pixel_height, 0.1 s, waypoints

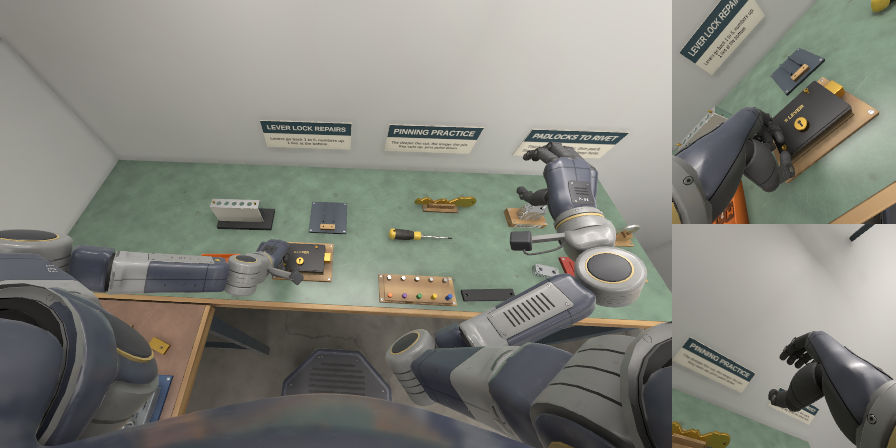R 382 385 357, 8 64 76, 7 -77 64, 50, tips 15 14 124, 21 79 126, 4 79 125, -12 80 122, -28 82 109. L -152 706 298, 1 100 0, -19 0 -98, 5, tips 17 -32 106, 18 -62 108, 6 -43 73, -10 -40 65, -21 -39 59. Base. Head 3 58. Camera 739, 0 85 53, 100 0 0

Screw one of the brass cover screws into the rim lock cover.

R527173354499499502500t500500500i500499500m500500500r500500500l500500499 L283264033500443501501t500501500i500500500m500500501r500500500l500500501 B500500500
